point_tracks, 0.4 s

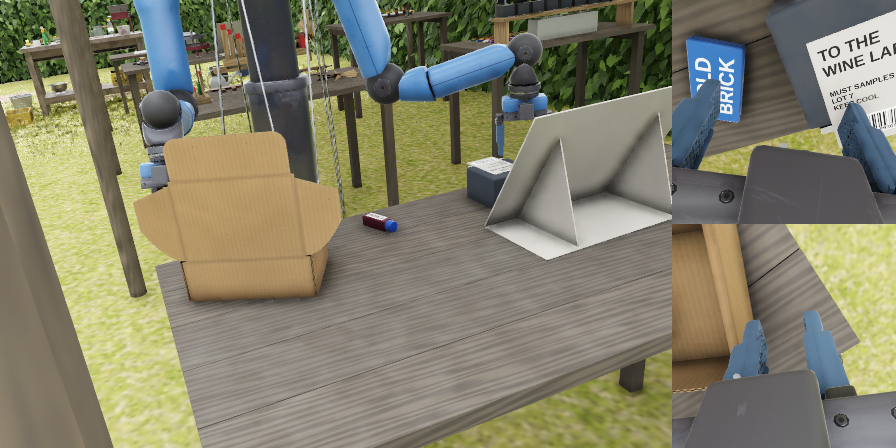R -321 -1 1173, 8 99 9, -99 8 10, 31. L 443 -179 1404, 11 92 38, -98 4 19, 94. Base. Camera 536, -11 -92 -39
0: (165.8, 161.8, 1.163)
1: (185.0, 221.7, 1.171)
2: (160.0, 223.7, 1.176)
10: (523.2, 96.3, 1.358)
11: (497.7, 148.6, 1.415)
12: (548.0, 145.5, 1.393)
base: (0.000, 0.000, 0.000)

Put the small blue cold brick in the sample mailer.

10: (551.5, 93.3, 1.406)
11: (525.8, 143.9, 1.463)
12: (574.8, 140.9, 1.441)
